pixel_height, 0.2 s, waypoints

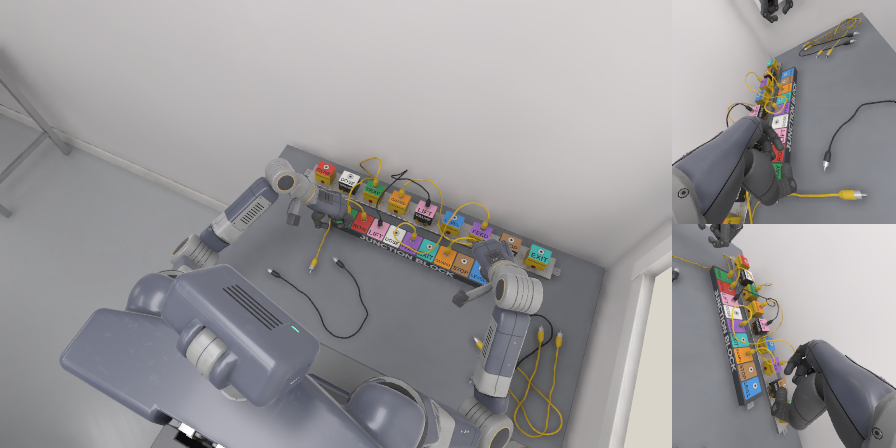R 319 1010 441, 23 96 15, -23 -9 97, 10, tips 17 29 106, 17 65 108, 6 43 75, -10 40 66, -22 39 60. L -41 1097 601, 1 100 -8, -100 1 -2, 10, tips 17 -29 107, 17 -65 108, 6 -43 74, -10 -40 66, -21 -39 60. Base. Camera 1236, -3 87 49, 100 3 0

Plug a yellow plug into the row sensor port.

R483266226500500500499t500500500i500500500m500500500r500500500l500500500 L327230128485511500501t500500500i500500500m500500500r500500500l500500500 B500500500
